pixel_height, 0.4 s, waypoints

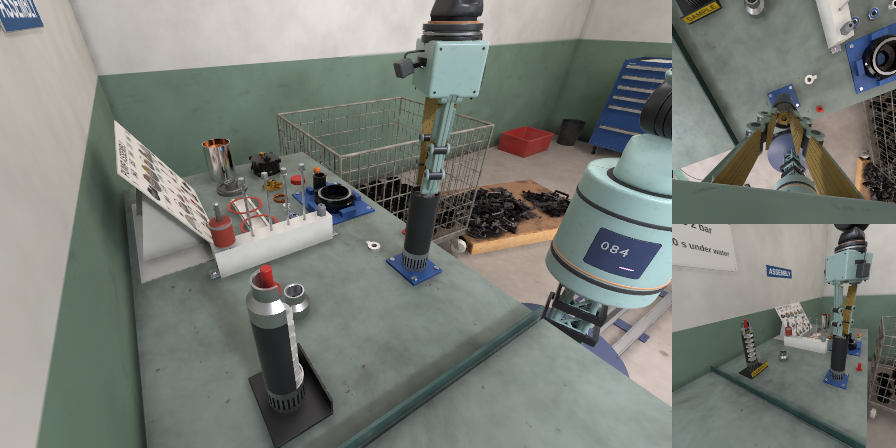R 181 273 580, 0 100 0, -2 0 100, 29. Base. Camera 508, 0 55 83, 100 1 0

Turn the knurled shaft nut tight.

R427177235500507500483 B500500500
